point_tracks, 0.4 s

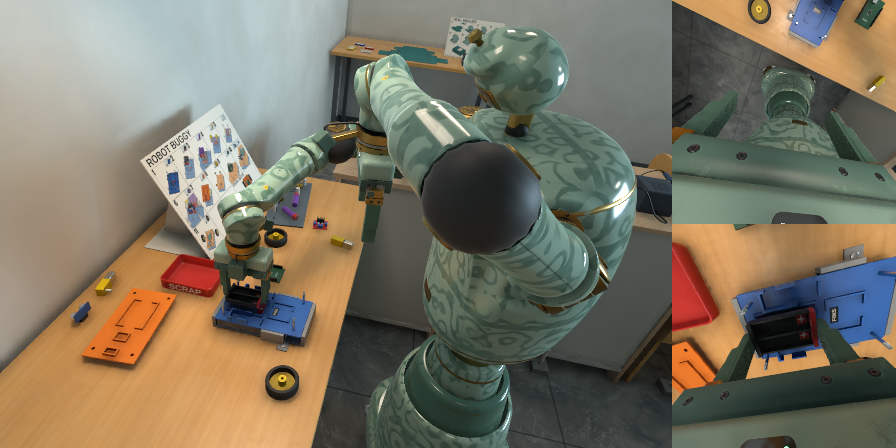R -197 150 901, -9 81 58, 98 18 -11, 76. L 51 -18 691, -9 81 57, 1 -58 82, 110. Base. Camera 728, 9 -81 -57
0: (242.6, 248.9, 0.831)
1: (224.2, 287.1, 0.906)
2: (265.9, 296.1, 0.895)
10: (375.7, 146.3, 0.623)
11: (363.6, 192.3, 0.745)
12: (367.7, 235.6, 0.638)
base: (0.000, 0.000, 0.000)

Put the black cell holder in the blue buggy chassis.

0: (244.8, 251.3, 0.834)
1: (228.5, 290.9, 0.906)
2: (265.7, 298.8, 0.895)
10: (375.8, 146.4, 0.622)
11: (363.6, 192.4, 0.744)
12: (367.8, 235.6, 0.638)
